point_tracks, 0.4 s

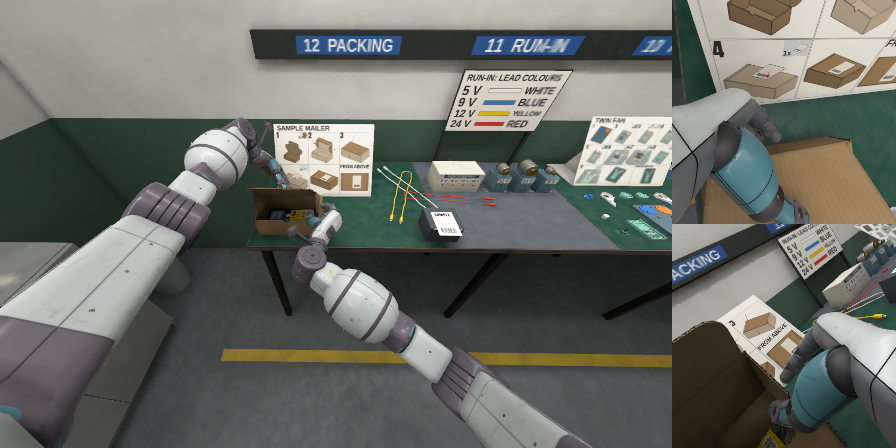R -64 -50 798, -39 -43 82, 88 -44 19, 13, tips 21 34 153, 23 82 155, 9 54 92. L -186 -134 873, 56 83 -2, -2 -1 -100, 65, tips 21 0 153, 21 -115 154, 9 -54 92. Base. Head 0 46. Camera 647, 0 -69 -72
0: (329.5, 223.5, 0.700)
1: (312.8, 211.1, 0.795)
2: (321.2, 207.1, 0.802)
3: (0.021, 0.034, 0.153)
4: (0.023, 0.082, 0.155)
5: (0.009, 0.054, 0.092)
10: (270.1, 163.3, 0.875)
11: (284.6, 186.8, 0.830)
12: (289.6, 190.3, 0.915)
13: (0.021, 0.000, 0.153)
14: (0.021, -0.115, 0.154)
15: (0.009, -0.054, 0.092)
base: (0.000, 0.000, 0.000)
head: (0.002, 0.802)

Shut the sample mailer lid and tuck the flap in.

0: (331.9, 226.2, 0.682)
1: (314.6, 213.4, 0.777)
2: (323.0, 209.3, 0.784)
4: (0.023, 0.081, 0.155)
5: (0.009, 0.054, 0.093)
10: (269.0, 164.9, 0.867)
11: (283.5, 189.2, 0.826)
12: (288.7, 192.0, 0.909)
13: (0.021, -0.001, 0.153)
14: (0.021, -0.116, 0.154)
15: (0.009, -0.054, 0.093)
